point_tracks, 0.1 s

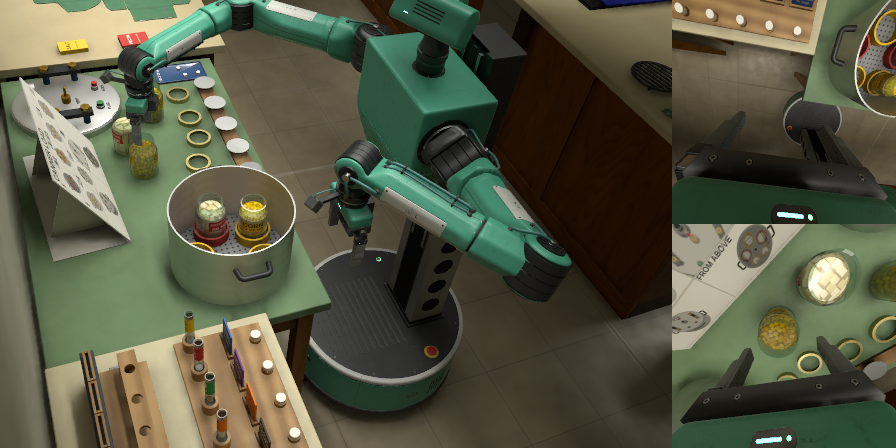R -526 -259 1904, -12 69 71, 7 -71 70, 94. L 17 34 1440, -12 69 71, -37 -70 62, 110. Base. Camera 1392, 12 -69 -71
0: (138.6, 91.9, 1.818)
1: (136.7, 141.3, 1.864)
2: (147.7, 115.8, 1.943)
10: (351.1, 197.6, 1.355)
11: (331.7, 217.6, 1.480)
12: (355.2, 262.4, 1.400)
base: (0.000, 0.000, 0.000)

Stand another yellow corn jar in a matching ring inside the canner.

0: (137.7, 93.1, 1.825)
1: (136.4, 142.3, 1.870)
2: (146.2, 116.7, 1.950)
10: (351.1, 197.7, 1.354)
11: (331.7, 217.7, 1.480)
12: (355.2, 262.5, 1.399)
